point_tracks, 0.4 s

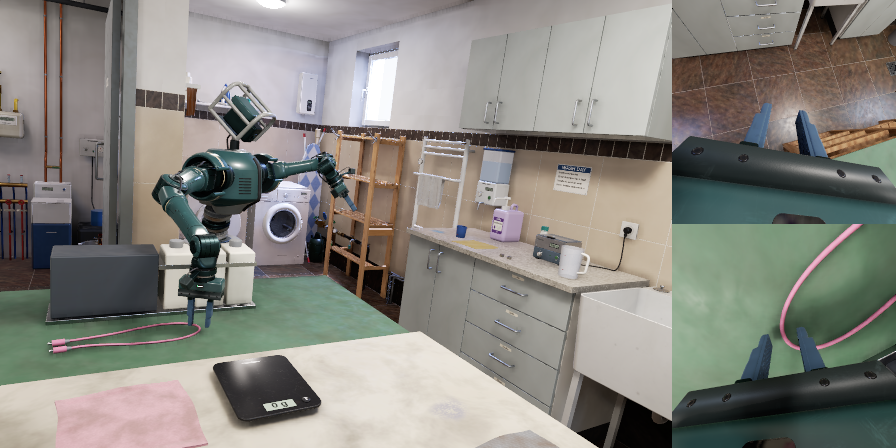R -366 261 1249, -12 98 18, -99 -12 -5, 34. L 74 -71 2010, 55 81 18, 6 18 -98, 34. Base. Camera 1405, 10 -98 -18
0: (201.6, 277.6, 1.228)
1: (208.5, 321.4, 1.251)
2: (188.1, 319.3, 1.248)
10: (336.9, 183.4, 1.988)
11: (352.9, 207.4, 1.984)
12: (351.7, 205.6, 2.036)
base: (0.000, 0.000, 0.000)

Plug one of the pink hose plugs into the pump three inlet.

0: (201.8, 283.9, 1.232)
1: (208.8, 327.7, 1.254)
2: (188.5, 325.5, 1.252)
10: (337.0, 183.4, 1.989)
11: (352.9, 207.4, 1.984)
12: (351.7, 205.6, 2.037)
